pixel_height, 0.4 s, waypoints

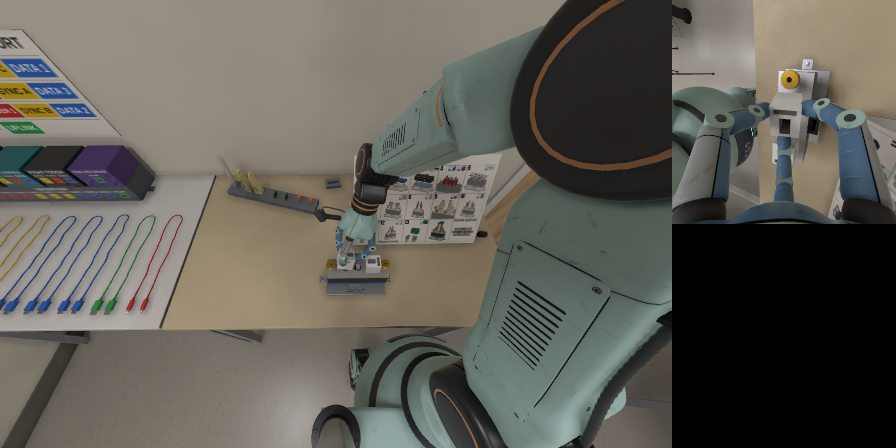R 30 541 241, -21 91 -36, 44 41 80, 35, tips 0 -23 146, 25 15 146, -21 13 145. Base. Head 0 58. Camera 705, 0 85 53, 100 0 0

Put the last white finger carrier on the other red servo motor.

R347256156503502501485t500510496i486490494m510494496
